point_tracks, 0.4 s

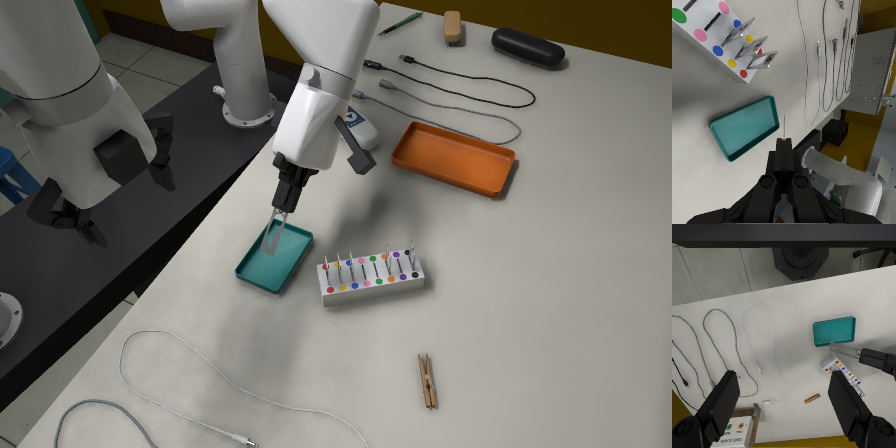R -228 -20 574, 4 61 79, 59 -65 47, 89. L -69 -43 742, -35 92 19, -46 1 -89, 0. Camera 690, -4 -61 -79
0: (82.4, 121.9, 0.479)
1: (88.0, 237.5, 0.548)
2: (165.3, 174.7, 0.599)
10: (315.3, 112.1, 0.719)
11: (282.9, 192.4, 0.733)
12: (290.6, 193.1, 0.751)

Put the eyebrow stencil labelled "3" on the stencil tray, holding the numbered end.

0: (82.5, 121.9, 0.479)
1: (88.0, 237.5, 0.548)
2: (165.3, 174.7, 0.599)
10: (304.3, 134.9, 0.784)
11: (275.7, 209.3, 0.777)
12: (280.8, 210.7, 0.796)
